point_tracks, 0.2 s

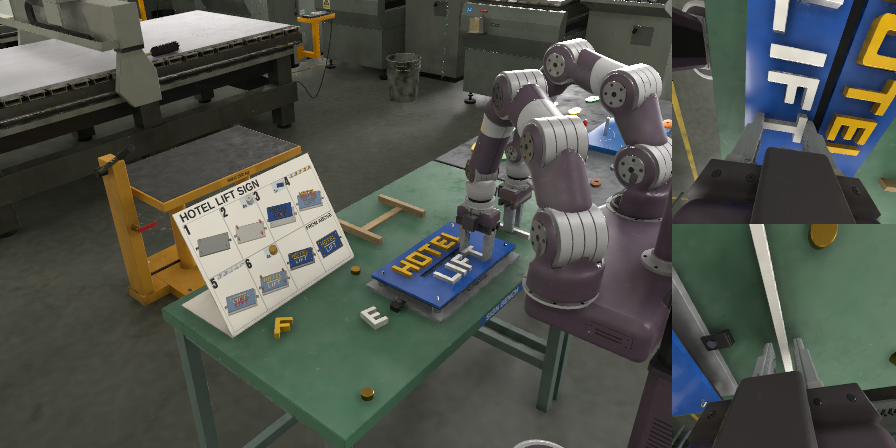R 489 2 1672, 4 87 50, 69 -38 61, 28. L 351 68 1512, 4 87 49, -72 -31 62, 55. Base. Camera 871, -4 -87 -49
0: (515.7, 184.9, 1.612)
1: (506.5, 227.0, 1.657)
2: (515.4, 220.4, 1.686)
10: (477.9, 207.7, 1.453)
11: (461.7, 244.9, 1.535)
12: (487.4, 255.0, 1.489)
base: (0.000, 0.000, 0.000)

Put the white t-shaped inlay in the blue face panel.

0: (515.7, 187.0, 1.615)
1: (506.5, 229.0, 1.660)
2: (515.4, 222.4, 1.689)
10: (477.9, 208.0, 1.453)
11: (463.4, 245.8, 1.532)
12: (485.7, 254.6, 1.492)
